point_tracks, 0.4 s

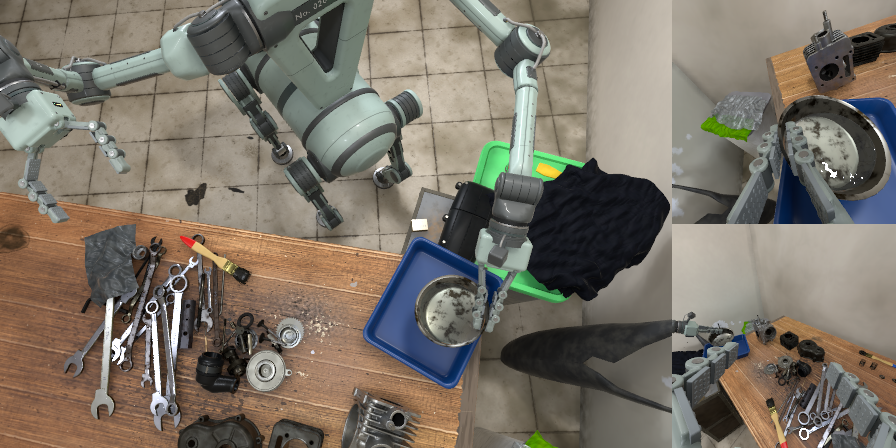R -363 -40 660, 58 81 5, -81 57 15, 116. L 271 174 805, -14 95 27, -96 -20 21, 8. Camera 1681, -8 -30 -95
0: (43.0, 129.9, 0.653)
1: (125.8, 169.4, 0.649)
2: (59.9, 221.8, 0.670)
10: (499.3, 256.9, 0.774)
11: (475.5, 316.3, 0.808)
12: (491.3, 320.1, 0.803)

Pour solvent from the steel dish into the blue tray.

0: (43.0, 129.7, 0.653)
1: (125.8, 169.2, 0.649)
2: (59.8, 221.6, 0.670)
10: (491.0, 252.7, 0.773)
11: (475.2, 315.0, 0.802)
12: (486.7, 317.5, 0.795)
